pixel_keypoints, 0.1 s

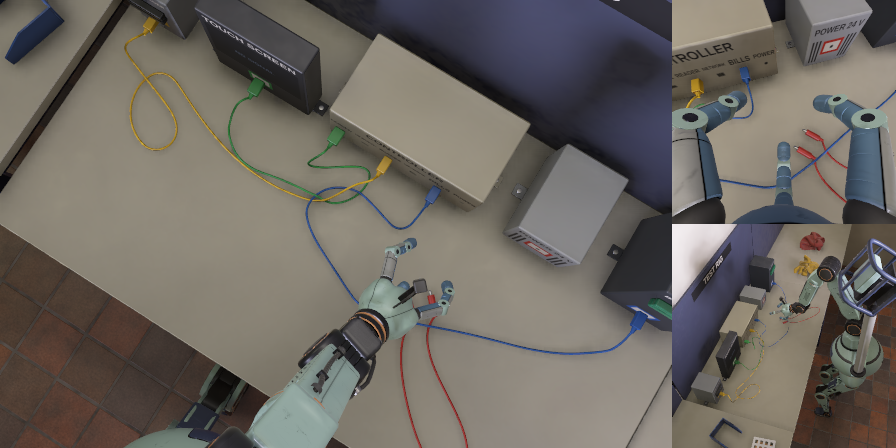R 135 83 1054, 55 -42 72, 32 90 29, 81, tips 0 -55 147, 39 22 146, -39 22 146. Base. Camera 1184, 0 -11 -99

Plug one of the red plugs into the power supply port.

R550633498579552511593619497t500509500i489494488m512493487 B500500500
